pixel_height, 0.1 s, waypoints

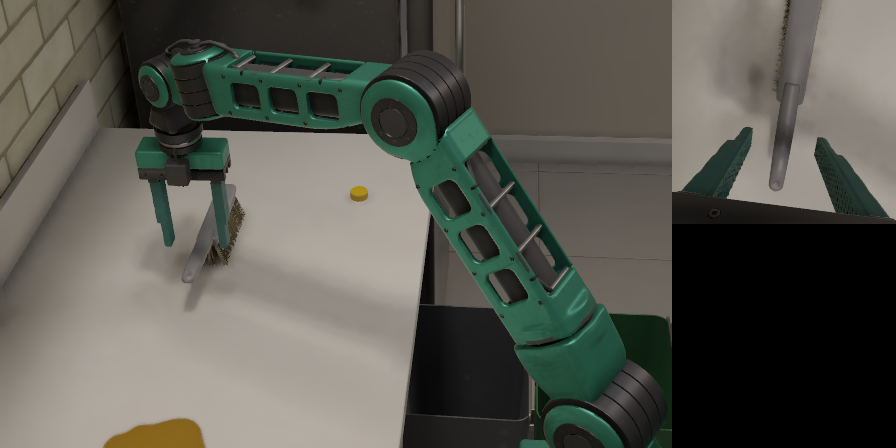R -270 989 1382, 1 100 0, 99 -1 -13, 75. Camera 1083, -3 58 82, 100 6 0

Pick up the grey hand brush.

R198258050500500500500
